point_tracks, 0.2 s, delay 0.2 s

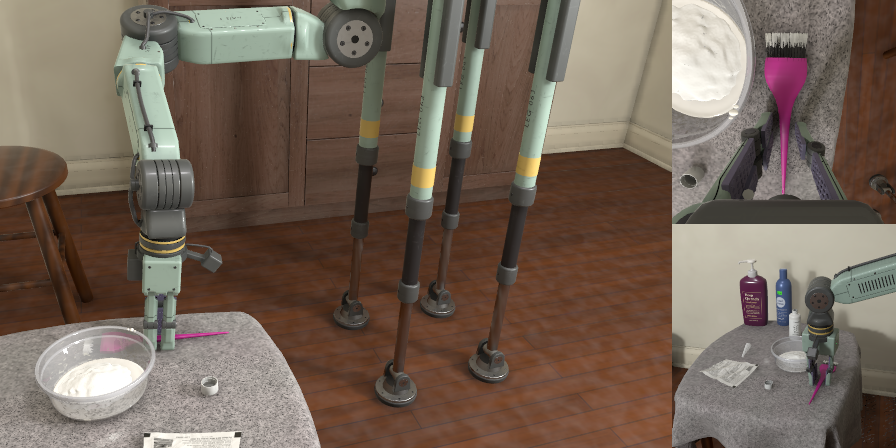R -270 164 997, -15 89 43, -23 -46 86, 29. Camera 1036, 5 -89 -46
0: (160.7, 262.5, 0.945)
1: (158.0, 340.0, 0.976)
2: (158.0, 320.9, 1.018)

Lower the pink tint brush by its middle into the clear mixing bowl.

0: (161.1, 264.1, 0.946)
1: (158.3, 341.4, 0.978)
2: (158.2, 322.2, 1.019)
